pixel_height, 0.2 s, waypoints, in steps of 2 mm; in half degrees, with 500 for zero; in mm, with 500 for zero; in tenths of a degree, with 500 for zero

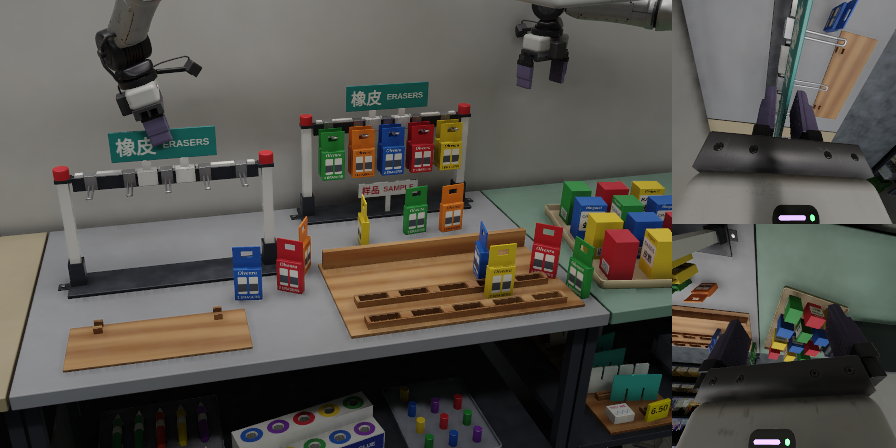R 474 428 1676, -1 100 0, 85 1 53, 94. L -323 436 1296, 26 96 6, 24 0 -97, 20. Base. Camera 1583, 0 43 90, 100 0 0

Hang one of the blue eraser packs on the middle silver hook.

R540078578500500500500 L159129579500500500500 B500500500
